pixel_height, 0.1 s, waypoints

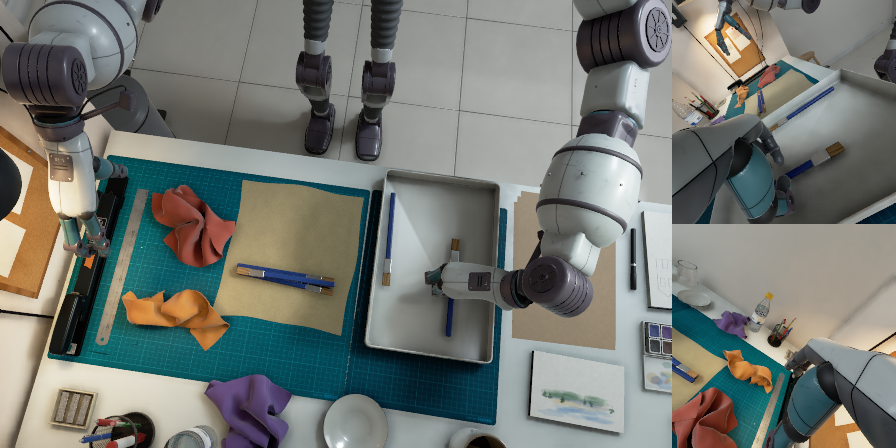R -383 813 273, 0 100 0, -14 0 -99, 119, tips 21 -14 152, 30 130 154, 6 130 155. L 249 1009 171, 1 100 0, 99 0 -12, 9, tips 24 -37 133, 26 -79 135, 8 -54 93. Base. Camera 1038, 1 96 29, 100 -1 0

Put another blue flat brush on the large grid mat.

R108208226500500500500i500500500m500500500 L450288012500502500500t500501500i500500500m500499500 B500500500
